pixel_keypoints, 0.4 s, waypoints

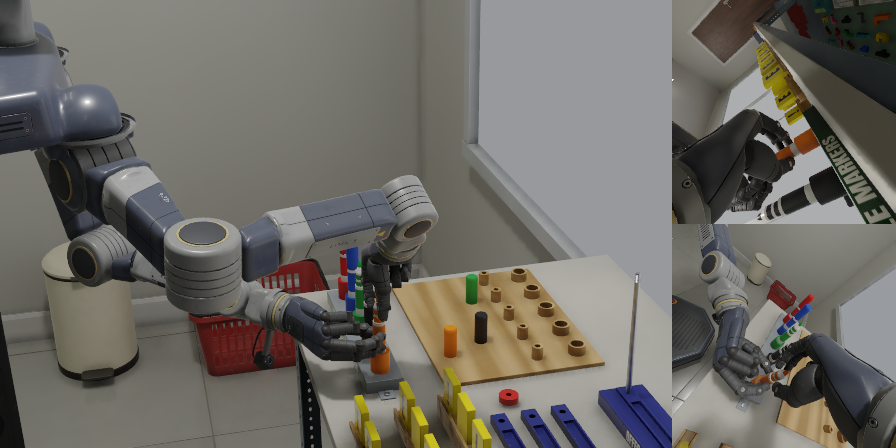R 66 124 1633, 4 91 41, -19 -40 90, 19, tips 15 30 124, 24 64 125, 6 64 125, -10 40 66, -21 39 60. L 60 173 1655, 100 -2 8, -8 -40 91, 12, tips 15 -32 124, 24 -60 125, 6 -60 125, -10 -43 55, -22 -42 51. Base. Camera 905, -4 -91 -41

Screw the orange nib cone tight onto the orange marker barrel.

R541512501556625505530616496t500500500i500501500m500500500r500500500l500500500 L460671500537663497540673504t502482494i498509497m500508496r500500500l500500500 B500500500
